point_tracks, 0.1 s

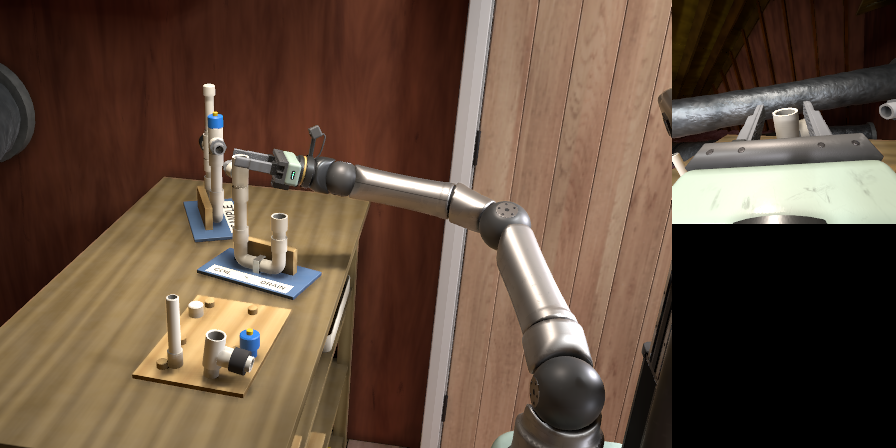R -200 -136 1584, -95 -18 -25, -19 -32 93, 55. Base. Camera 783, 4 -91 -40
0: (294.6, 168.5, 1.614)
1: (240.0, 161.6, 1.549)
2: (237.5, 153.0, 1.619)
base: (0.000, 0.000, 0.000)

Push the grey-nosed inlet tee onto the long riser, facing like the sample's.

0: (295.6, 165.7, 1.595)
1: (236.9, 161.3, 1.548)
2: (239.5, 153.7, 1.620)
